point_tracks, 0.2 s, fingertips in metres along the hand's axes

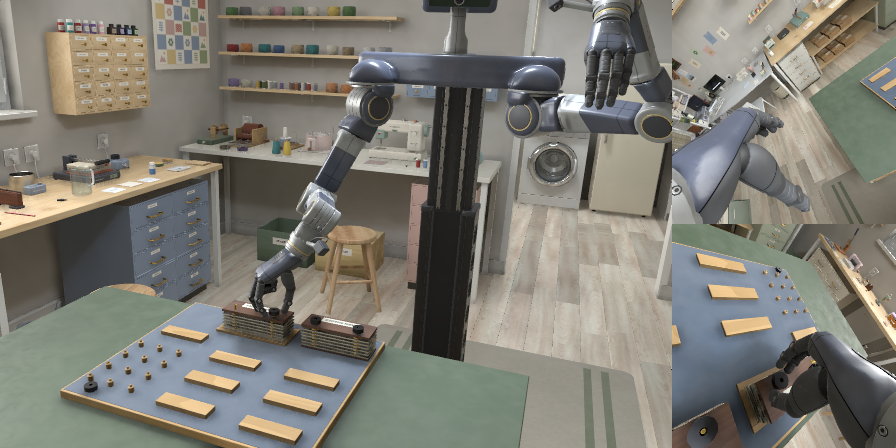R -141 193 1310, -2 96 29, -96 6 -28, 31, tips 15 24 124, 24 70 126, 6 70 125, -10 40 62, -21 39 56. L 460 -226 1038, -3 96 29, 36 -26 90, 96, tips 15 12 123, 21 -106 124, 4 -106 125, -13 -107 122, -28 -104 102. Base. Camera 1482, 3 -96 -29
0: (272.4, 258.4, 1.275)
1: (284.1, 306.9, 1.318)
2: (261.8, 309.3, 1.303)
3 thumb: (0.015, 0.024, 0.124)
4 index: (0.024, 0.070, 0.126)
5 middle: (0.006, 0.070, 0.125)
6 ring: (-0.010, 0.040, 0.062)
7 little: (-0.021, 0.039, 0.056)
10: (601.8, 26.9, 1.003)
11: (589.8, 95.3, 1.090)
12: (592.2, 99.6, 0.986)
13 thumb: (0.015, 0.012, 0.123)
14 index: (0.021, -0.106, 0.124)
15 middle: (0.004, -0.106, 0.125)
16 ring: (-0.013, -0.107, 0.122)
17 little: (-0.028, -0.104, 0.102)
base: (0.000, 0.000, 0.000)

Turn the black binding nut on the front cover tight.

0: (272.6, 258.3, 1.276)
1: (281.7, 305.0, 1.328)
2: (263.8, 311.2, 1.294)
4 index: (0.023, 0.070, 0.126)
6 ring: (-0.010, 0.041, 0.064)
7 little: (-0.021, 0.039, 0.058)
10: (601.8, 27.1, 1.003)
11: (589.8, 95.5, 1.090)
12: (592.2, 99.8, 0.986)
